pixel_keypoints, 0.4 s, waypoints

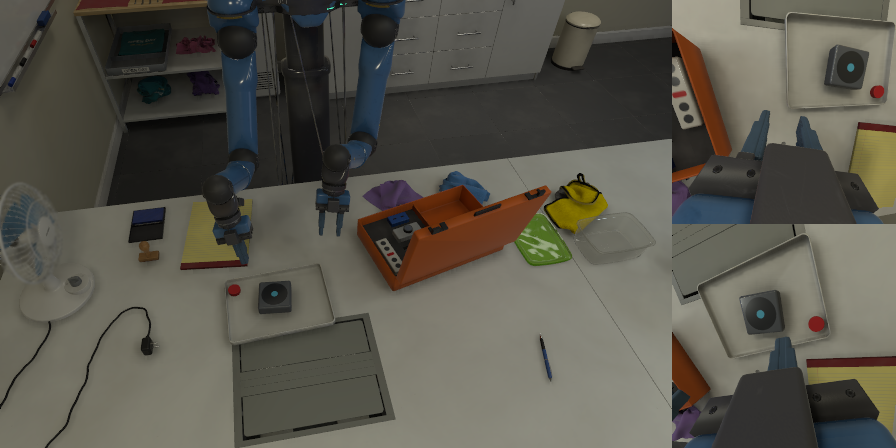R -258 95 1308, 20 82 54, -98 20 6, 0. L -19 19 1375, -9 90 42, -99 -6 -9, 40. Base. Camera 1182, 0 -67 -74

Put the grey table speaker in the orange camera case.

R397515527415564526405566526 L496471525483524524503526524 B500500500
